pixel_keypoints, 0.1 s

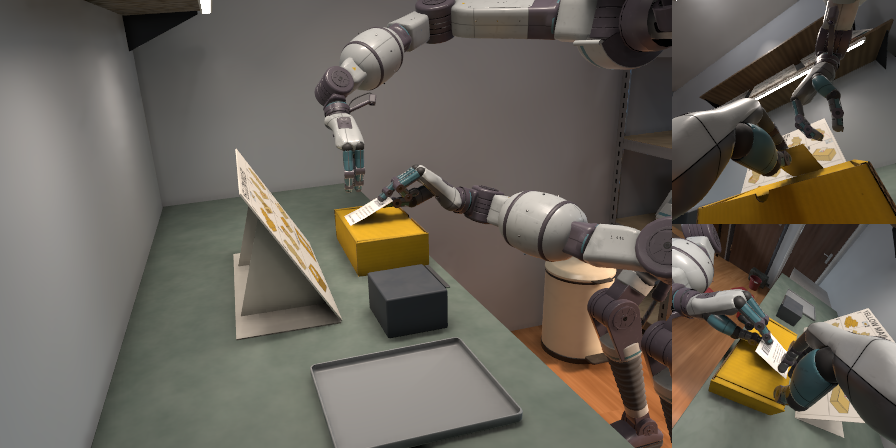R 43 -104 1331, 6 94 32, 11 31 -94, 25, tips 21 36 153, 30 81 155, 6 81 154. L 121 -57 1271, -91 42 -5, 33 79 52, 0, tips 21 -53 152, 25 -66 154, 9 -56 79. Base. Camera 489, -8 -94 -32

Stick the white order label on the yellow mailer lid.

R517375468518445471521453464t500500500i500500500m500500500 L595432500551468499548458499t506471486i506530484m500500500 B500500500
